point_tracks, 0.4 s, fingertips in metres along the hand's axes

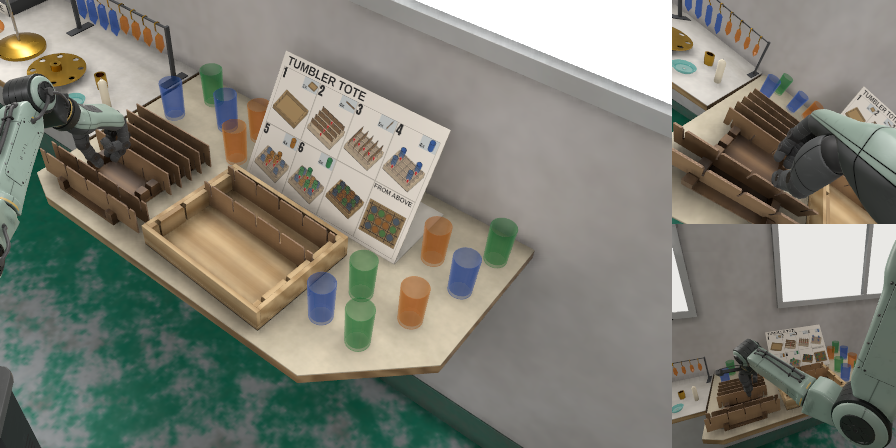R -486 -143 1562, -2 70 72, 64 -54 55, 13, tips 19 40 149, 30 72 150, 8 72 150, -13 48 79. Base. Camera 1160, 3 -70 -72
0: (91.6, 108.9, 1.476)
1: (97.3, 158.9, 1.553)
2: (110.0, 151.2, 1.571)
3 thumb: (0.019, 0.040, 0.149)
4 index: (0.030, 0.072, 0.150)
5 middle: (0.008, 0.072, 0.150)
6 ring: (-0.013, 0.048, 0.079)
base: (0.000, 0.000, 0.000)

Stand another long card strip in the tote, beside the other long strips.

0: (82.2, 117.3, 1.503)
1: (87.6, 166.2, 1.579)
2: (100.1, 158.5, 1.598)
5 middle: (0.008, 0.071, 0.150)
